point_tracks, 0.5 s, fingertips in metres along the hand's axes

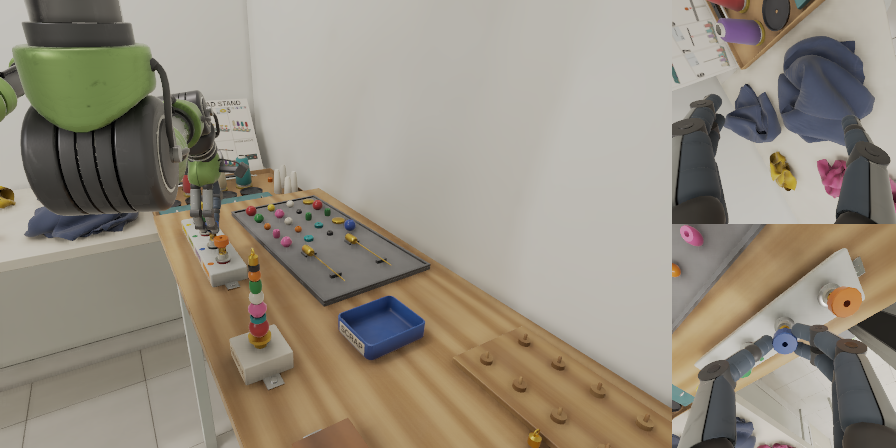R -252 -3 834, -1 92 40, -3 40 -92, 19, tips 0 -19 145, 12 17 146, -12 17 146. L -648 -171 1050, -5 53 84, -10 84 -54, 126, tips 0 75 145, 12 -74 147, -12 -74 147. Base. Camera 419, 1 -92 -40
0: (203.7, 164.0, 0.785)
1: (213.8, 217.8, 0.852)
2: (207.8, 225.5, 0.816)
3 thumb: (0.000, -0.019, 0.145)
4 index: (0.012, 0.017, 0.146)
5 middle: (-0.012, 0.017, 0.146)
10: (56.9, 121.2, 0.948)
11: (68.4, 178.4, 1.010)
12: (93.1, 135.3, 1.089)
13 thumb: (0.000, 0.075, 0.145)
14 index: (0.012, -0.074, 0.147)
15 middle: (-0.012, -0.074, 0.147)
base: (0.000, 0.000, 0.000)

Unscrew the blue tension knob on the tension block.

0: (204.0, 164.9, 0.786)
1: (217.8, 218.3, 0.854)
2: (203.3, 226.7, 0.814)
3 thumb: (0.000, -0.023, 0.145)
4 index: (0.012, 0.021, 0.147)
5 middle: (-0.012, 0.021, 0.146)
10: (56.6, 121.2, 0.948)
11: (68.2, 178.4, 1.010)
12: (92.9, 135.3, 1.088)
